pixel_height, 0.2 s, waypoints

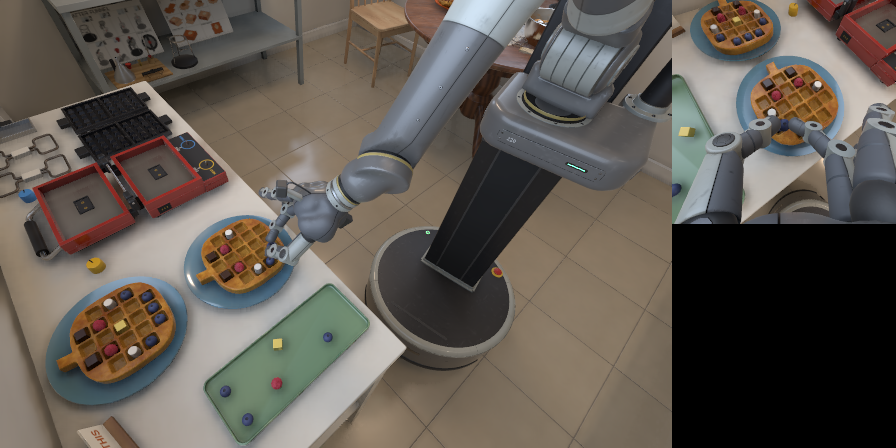R -96 546 373, -68 73 -4, -9 -3 100, 10, tips 0 -17 176, 30 113 167, 0 16 178, -30 113 167. Camera 635, 4 79 61, 100 -5 0

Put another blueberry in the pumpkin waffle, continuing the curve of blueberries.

R269228080500501500490t500503498i500504497m500494498r500504497
